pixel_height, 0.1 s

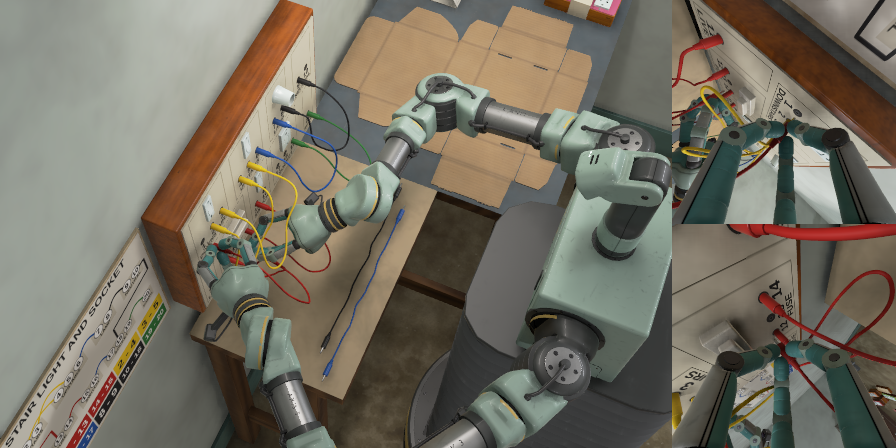R -149 1438 754, -86 46 -20, 43 46 -78, 7, tips 0 -14 147, 14 2 146, -6 0 142. L -198 1307 684, -40 35 85, -89 -36 -27, 7, tips 0 13 147, 10 -3 143, -11 -3 144. Base. Camera 1660, 0 87 49, 100 0 0

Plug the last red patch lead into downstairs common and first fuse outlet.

R257250222500499500493t500500500i488497494m510500495 L220251354500500500493t500500500i490502495m510501495
